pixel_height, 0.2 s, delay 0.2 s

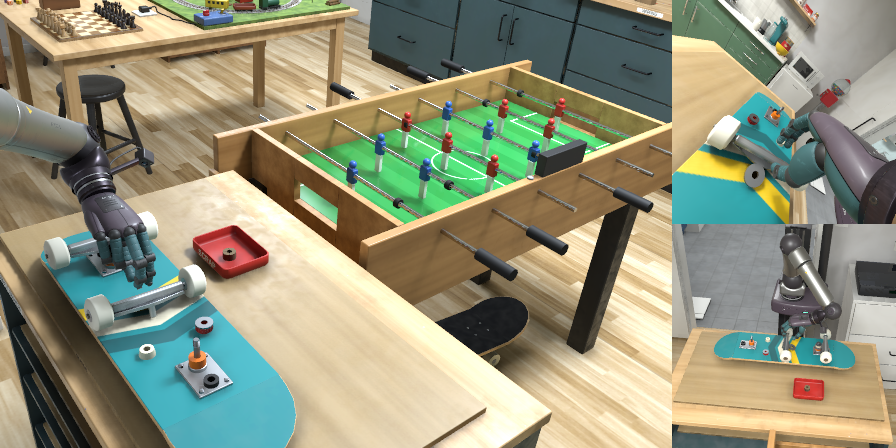R -275 656 893, 18 94 -30, 60 -35 -72, 30, tips 15 24 124, 24 69 126, 7 70 126, -10 40 66, -21 39 59. Camera 774, 3 52 85, 100 -6 0

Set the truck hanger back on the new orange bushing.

R139292090500497501487t501508499i500495499m500497499r500500499l500500500
